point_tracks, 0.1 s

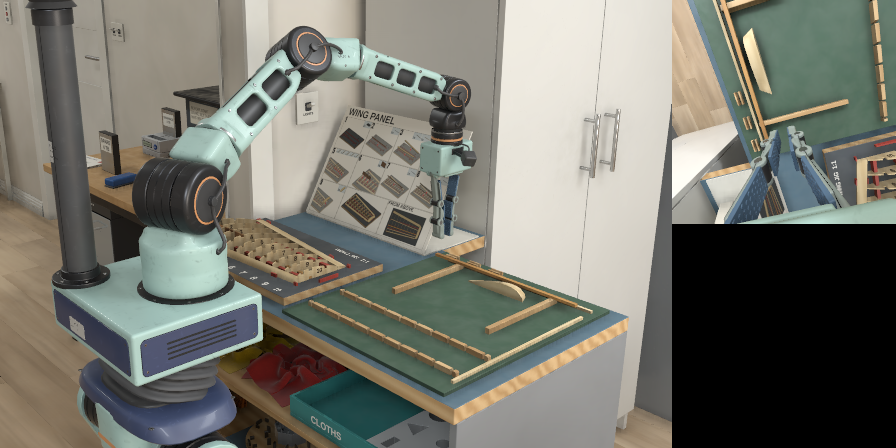R 223 6 1780, 0 94 33, -76 22 -62, 15. Base. Camera 701, -1 -95 -33
0: (444.4, 170.2, 1.740)
1: (447.8, 223.9, 1.791)
2: (436.3, 227.6, 1.769)
base: (0.000, 0.000, 0.000)

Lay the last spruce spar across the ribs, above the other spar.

0: (469.4, 174.2, 1.726)
1: (472.3, 228.2, 1.777)
2: (461.1, 232.0, 1.755)
